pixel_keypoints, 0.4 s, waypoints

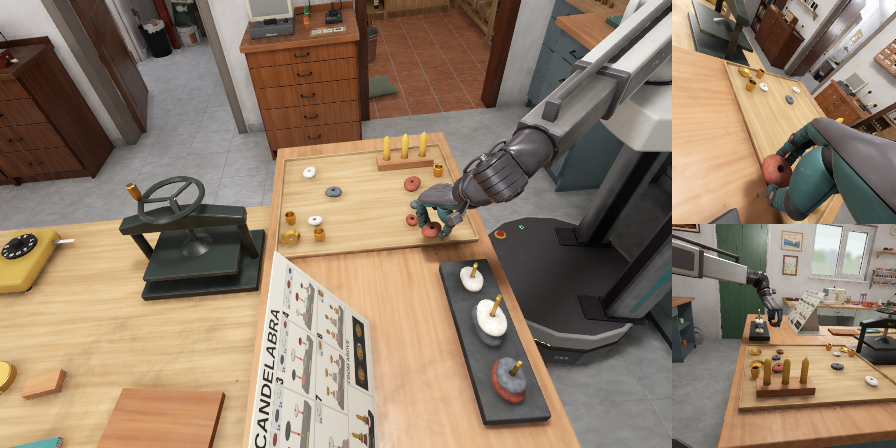R 216 7 826, 9 69 72, -61 -53 59, 33, tips 15 21 122, 23 69 123, 6 68 122, -8 29 64, -17 31 56. Base. Camera 1532, -9 -69 -72

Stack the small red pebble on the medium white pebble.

R624456439624522456607514436t503526492i498485497m499488496r500500499l500500501 B500500500
